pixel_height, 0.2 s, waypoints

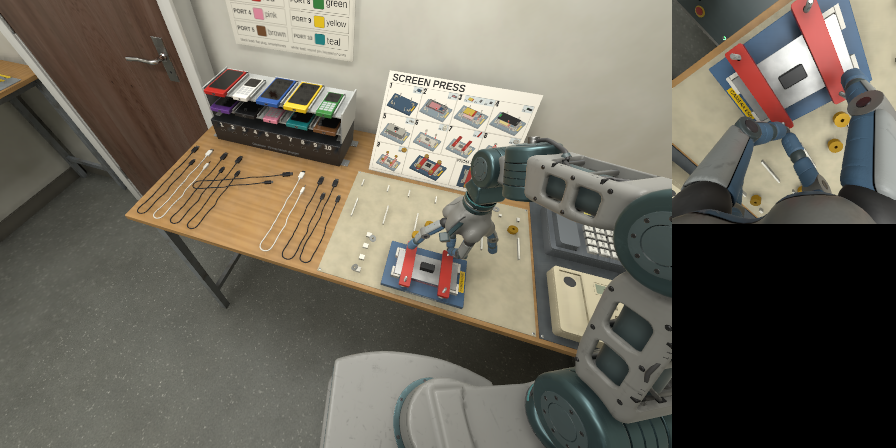R 286 617 391, 0 100 0, 7 0 100, 0, tips 0 -9 157, 97 0 155, 0 9 157, -98 0 156. Base. Camera 690, 0 80 60, 100 0 0

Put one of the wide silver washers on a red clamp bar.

R451247070500500500500t500505497i500500500m500492495r500500500 B500500500
